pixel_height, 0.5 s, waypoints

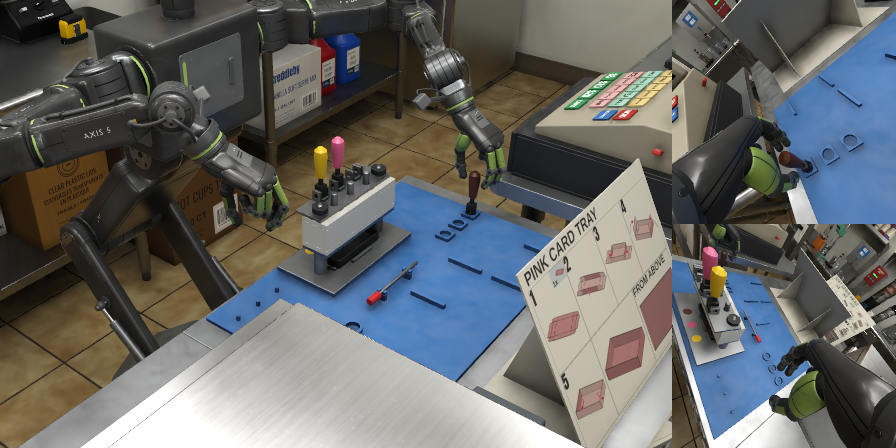R -125 688 1068, 0 100 0, 100 0 -6, 37, tips 15 21 124, 24 73 125, 6 73 126, -10 40 66, -22 39 59. L 284 809 1414, 0 100 0, -77 0 64, 39, tips 15 -20 124, 23 -74 125, 7 -73 125, -10 -40 66, -21 -39 60. Base. Camera 908, 0 55 84, 100 0 0

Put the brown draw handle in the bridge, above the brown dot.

R253218220500500500501t500499500i500501500m500501500r500500500l500500500 L474178096500497499485t500492500i500509500m500509500r500500500l500500500 B500500500
